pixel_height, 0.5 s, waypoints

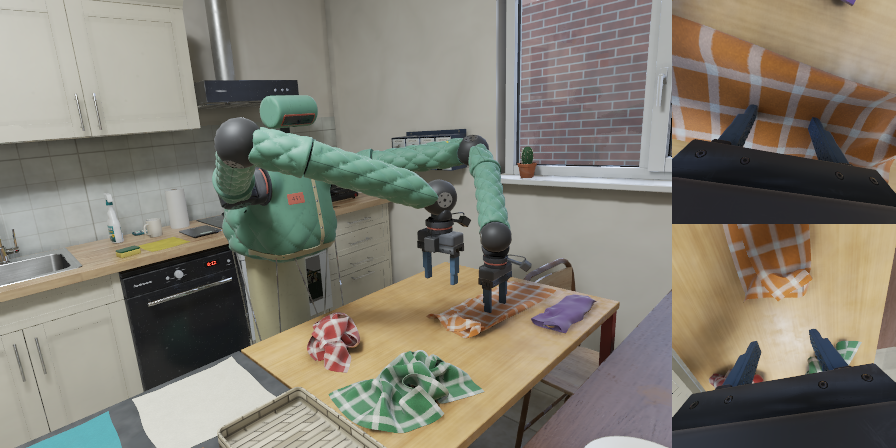R 239 406 1044, 0 100 0, 66 0 -75, 68. L 433 563 1189, 0 100 0, -76 0 -65, 73. Base. Camera 707, -2 23 97, 100 8 0

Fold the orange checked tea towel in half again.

R440275302 L494304139500500500494 B500500500
